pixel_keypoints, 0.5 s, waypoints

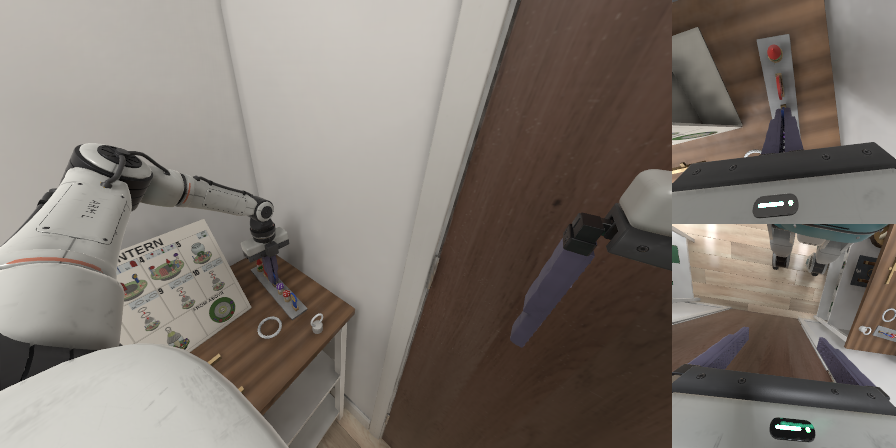R 244 132 191, 0 85 53, -76 -34 55, 128. L -208 178 744, 0 85 53, 74 -36 57, 3. Base. Head 40 32. Camera 590, 0 -85 -53

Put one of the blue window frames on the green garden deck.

L428514456436559456432562463 B500500500 E500500
